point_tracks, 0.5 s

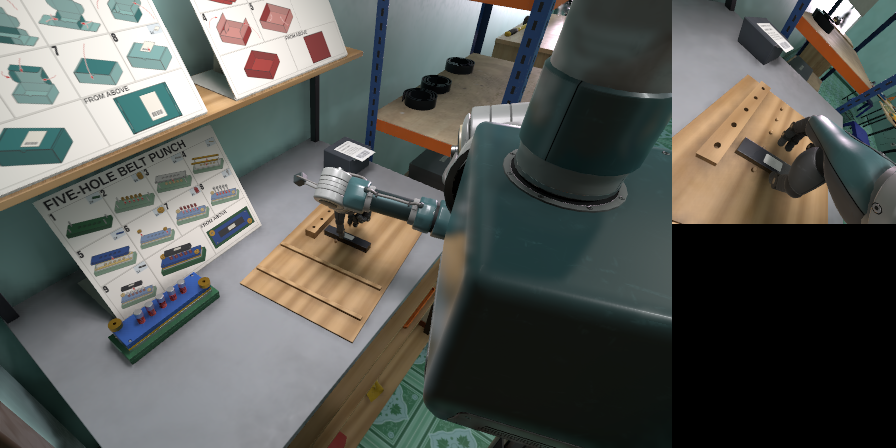R 30 9 1028, -3 75 66, 52 -55 65, 40, tips 15 19 124, 24 75 125, 6 74 125, -10 40 66, -21 39 60. Base. Camera 736, 3 -75 -66
0: (349.0, 189.4, 0.950)
1: (340.6, 232.7, 1.009)
2: (352.2, 220.1, 1.048)
3: (0.015, 0.019, 0.124)
4: (0.024, 0.075, 0.125)
5: (0.006, 0.074, 0.125)
6: (-0.010, 0.040, 0.066)
7: (-0.021, 0.039, 0.060)
base: (0.000, 0.000, 0.000)

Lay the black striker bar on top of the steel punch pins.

0: (348.6, 195.9, 0.962)
1: (340.4, 238.3, 1.021)
2: (351.8, 225.6, 1.060)
3: (0.015, 0.019, 0.125)
6: (-0.010, 0.041, 0.066)
7: (-0.022, 0.039, 0.059)
